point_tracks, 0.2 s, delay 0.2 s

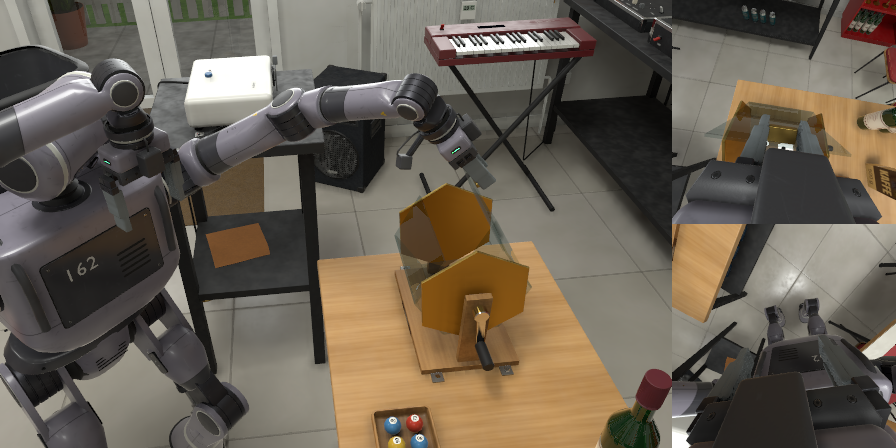R -299 -28 955, 3 79 61, -63 49 -60, 94. L 267 -94 1084, 66 55 51, 9 62 -78, 40. Camera 1746, -3 -79 -61
0: (132.0, 140.0, 0.882)
1: (177.6, 189.3, 0.989)
2: (119.6, 222.6, 0.920)
10: (444.0, 130.2, 1.022)
11: (485.7, 181.0, 1.060)
12: (476.3, 162.9, 1.107)

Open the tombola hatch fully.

0: (131.6, 140.0, 0.881)
1: (177.3, 189.3, 0.989)
2: (119.2, 222.6, 0.920)
10: (445.4, 129.6, 1.019)
11: (489.3, 183.0, 1.051)
12: (476.4, 158.6, 1.113)
